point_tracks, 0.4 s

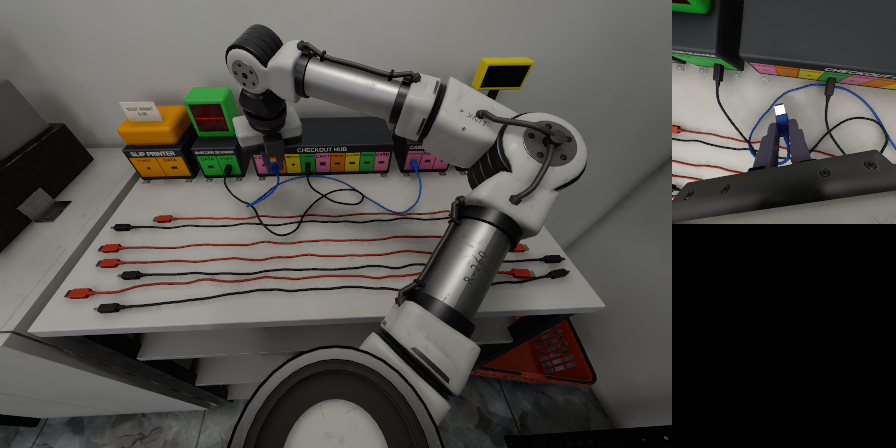R -133 -128 549, -12 43 90, 92 -29 26, 15. Base. Head 0 49. Camera 429, 0 -66 -75
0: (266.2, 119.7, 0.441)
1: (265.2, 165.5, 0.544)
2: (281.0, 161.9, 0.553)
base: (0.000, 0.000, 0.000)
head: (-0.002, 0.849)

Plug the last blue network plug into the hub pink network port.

0: (306.9, 129.0, 0.476)
1: (305.9, 168.5, 0.585)
2: (314.6, 167.8, 0.586)
head: (-0.002, 0.846)
